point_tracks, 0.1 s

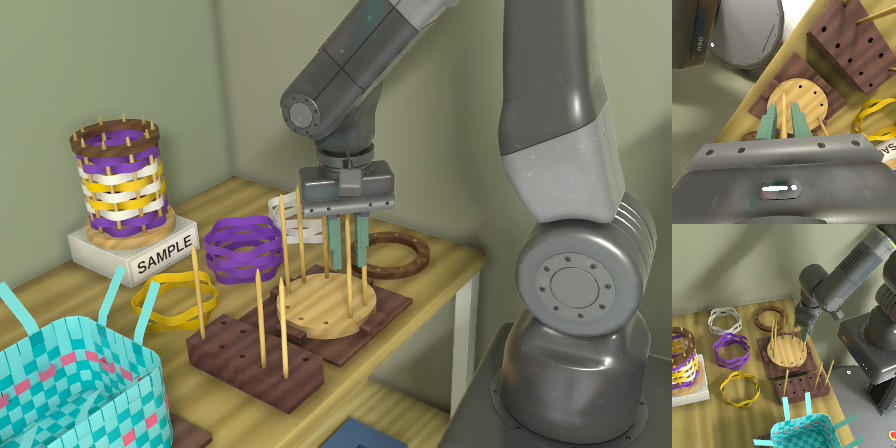R 16 42 969, 4 88 47, -99 10 -11, 20. Camera 613, -4 -88 -47
0: (344.7, 169.5, 0.913)
1: (363.0, 254.0, 0.971)
2: (332.1, 257.2, 0.967)

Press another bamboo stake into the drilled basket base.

0: (343.9, 145.7, 0.898)
1: (362.4, 232.9, 0.957)
2: (331.0, 236.1, 0.952)
